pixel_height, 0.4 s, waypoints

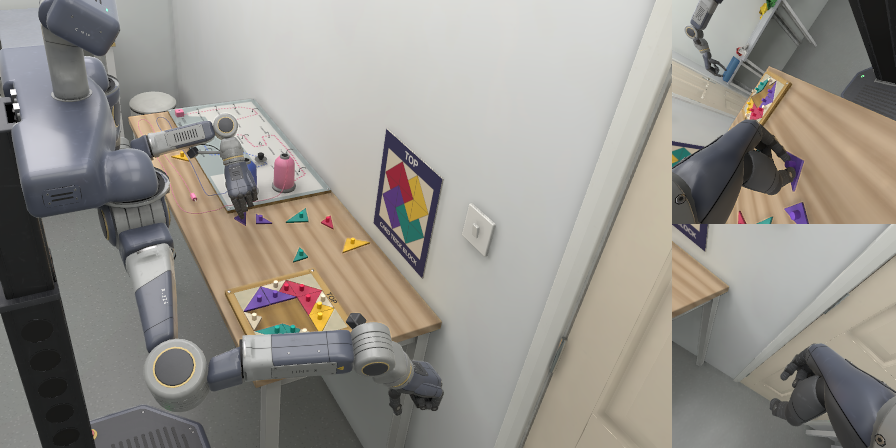R 209 950 768, 0 100 0, 90 0 45, 18, tips 15 24 125, 15 70 126, 7 43 74, -10 40 66, -22 39 60. L -185 1020 1454, 19 98 5, -25 0 97, 1, tips 15 -35 124, 16 -57 125, 6 -44 67, -10 -41 59, -22 -41 53. Base. Camera 1094, 4 58 81, 100 -8 0

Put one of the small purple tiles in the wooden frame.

R408404144500500500499t500500500i500500500m500500500r500500500l501500499 L276223084500448499499t500495498i501506498m500500500r500500500l500500500 B500500500
